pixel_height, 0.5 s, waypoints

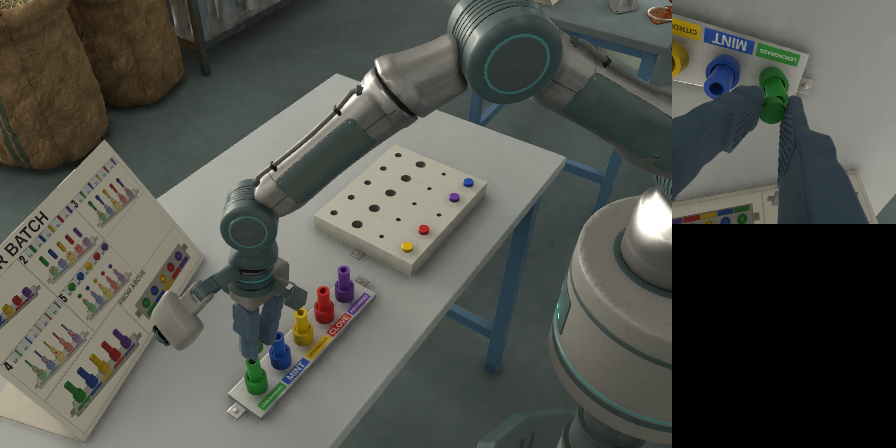R -159 811 588, -11 98 -14, -61 -18 -78, 19. Base. Camera 929, -2 68 73, 100 4 0

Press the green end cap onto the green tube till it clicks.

R244355112499500501492 B500500500
